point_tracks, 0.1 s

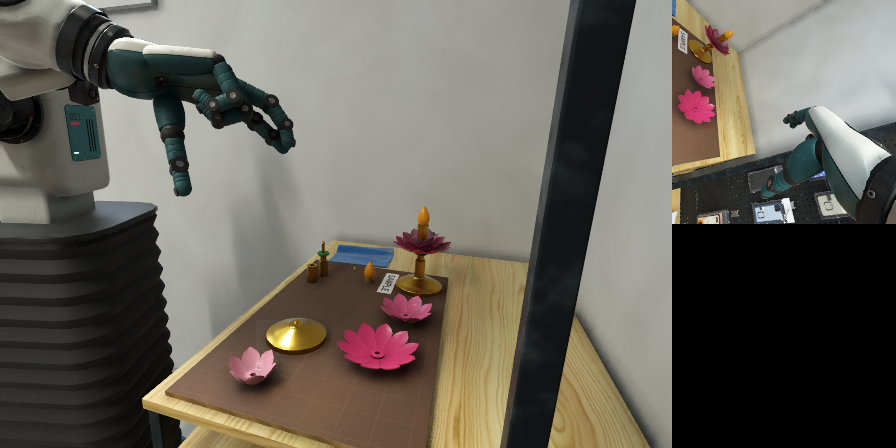R -104 -66 386, 51 86 0, 77 -46 44, 96, tips 15 -12 123, 24 105 124, 6 106 125, -10 40 66, -22 39 60. Base. Camera 407, 1 -97 -26
0: (175.3, 60.5, 0.386)
1: (181.6, 183.0, 0.361)
2: (281.3, 139.4, 0.411)
3: (0.015, -0.012, 0.123)
4: (0.024, 0.105, 0.124)
5: (0.006, 0.106, 0.125)
6: (-0.010, 0.040, 0.066)
7: (-0.022, 0.039, 0.060)
base: (0.000, 0.000, 0.000)

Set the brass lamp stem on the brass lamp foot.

0: (171.4, 72.3, 0.399)
1: (166.6, 188.8, 0.365)
2: (266.1, 158.2, 0.432)
5: (0.005, 0.106, 0.125)
7: (-0.021, 0.039, 0.060)
